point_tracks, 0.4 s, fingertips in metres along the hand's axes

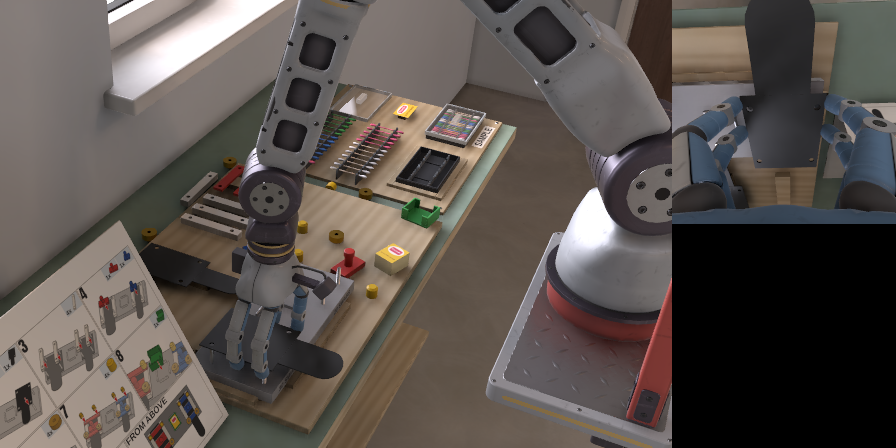R -92 158 1236, -6 83 56, -41 49 -77, 85, tips 18 -51 147, 18 50 147, -18 50 147, -18 -50 147. Camera 899, 6 -83 -56
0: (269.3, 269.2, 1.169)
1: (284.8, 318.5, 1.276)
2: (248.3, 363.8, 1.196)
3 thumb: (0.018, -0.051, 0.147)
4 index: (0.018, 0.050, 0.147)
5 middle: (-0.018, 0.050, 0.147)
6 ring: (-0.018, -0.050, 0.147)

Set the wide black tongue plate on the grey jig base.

0: (269.2, 274.8, 1.174)
1: (282.2, 326.5, 1.276)
2: (251.0, 365.4, 1.207)
3 thumb: (0.018, -0.047, 0.147)
4 index: (0.018, 0.044, 0.147)
5 middle: (-0.018, 0.044, 0.147)
6 ring: (-0.018, -0.044, 0.147)
